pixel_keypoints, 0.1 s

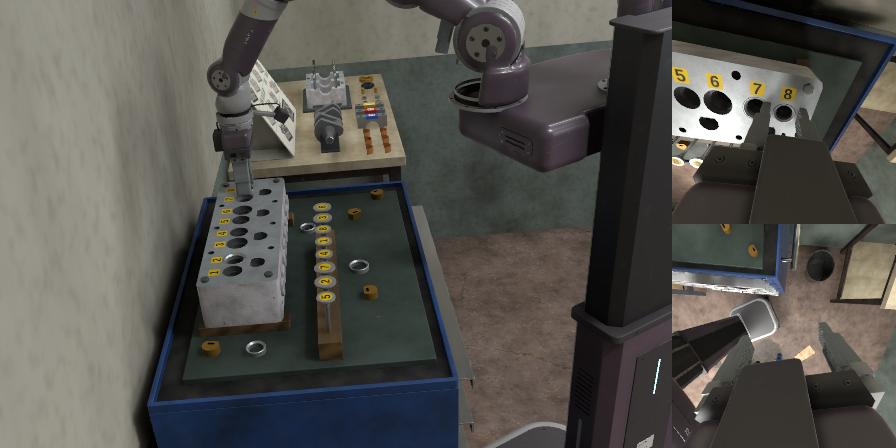R 251 -367 1563, -17 90 41, -30 -44 84, 94. L -181 -80 1439, 7 87 48, -3 -48 88, 38. Base. Camera 736, -8 -87 -48

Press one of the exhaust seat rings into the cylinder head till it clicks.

R627160501 L399348498409423500406444496
